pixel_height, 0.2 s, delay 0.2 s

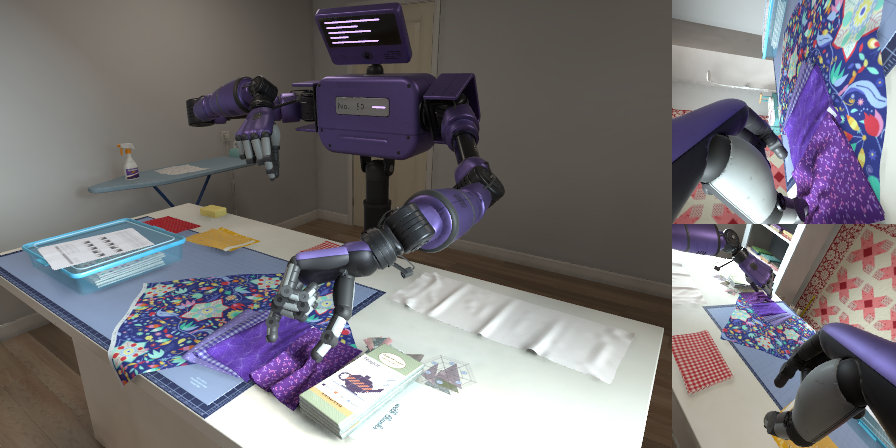R -236 347 1620, 14 98 -11, -18 -8 -98, 25, tips 26 46 218, 37 118 220, 3 76 129, -18 70 116, -37 68 104. L -92 531 826, -38 71 -59, 90 14 -41, 51, tips 26 -29 218, 28 -136 220, 9 -76 130, -17 -71 116, -37 -69 104. Camera 591, -1 32 95, 100 2 0

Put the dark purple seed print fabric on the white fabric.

R271172244500500500499t500500500i499499500m500500500r499500500l501500500 L295343050498514502499t500500500i498500500m501500500r500500500l500500500
